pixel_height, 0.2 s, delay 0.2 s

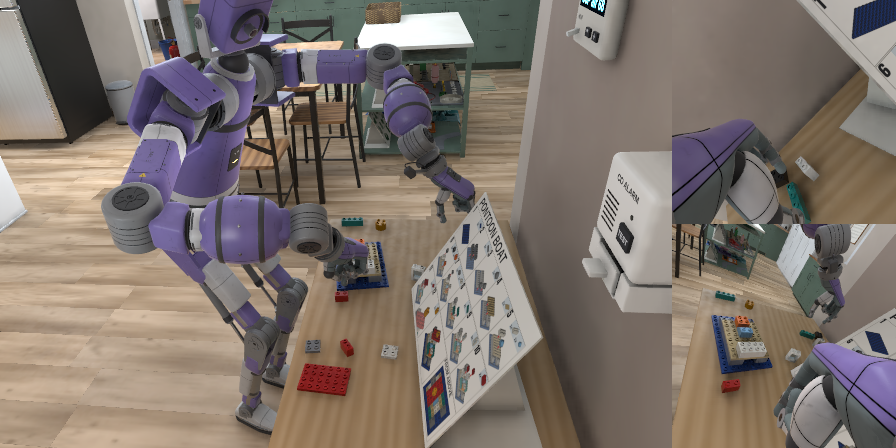R -27 628 793, -5 100 5, 69 0 72, 0, tips 21 44 80, 17 48 124, 6 43 74, -10 40 66. L 255 648 1041, 1 100 4, -94 0 35, 28, tips 15 -17 124, 15 -77 125, 6 -43 74, -10 -41 66. Base. Camera 761, -4 52 85, 100 7 0

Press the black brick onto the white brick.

R344280134t500501501i500501501m500499500r500500500 L481222092498512500501t500499500i500500500m500500500r500500499 B500500500
